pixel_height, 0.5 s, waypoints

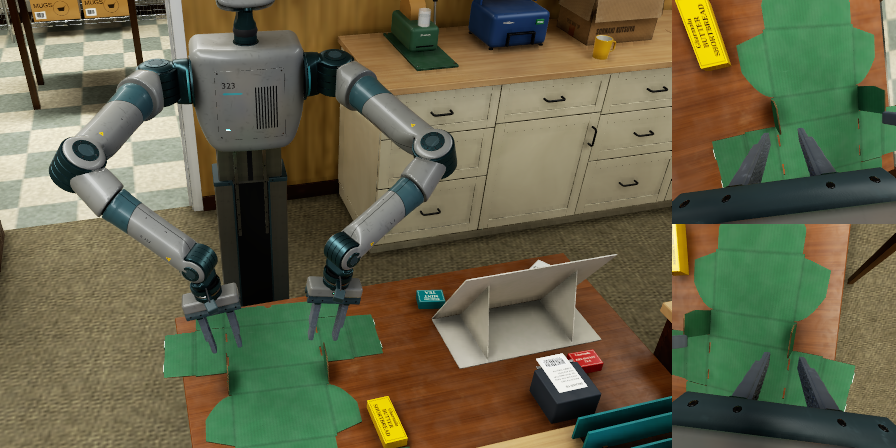R -243 1230 1230, 17 98 2, -97 17 -17, 51. L -6 1231 1271, -17 99 -3, -97 -17 -17, 51. Base. Camera 1339, 1 58 82, 100 -2 0

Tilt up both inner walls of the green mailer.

R175333080500500503500 L363314079502500496500 B500500500
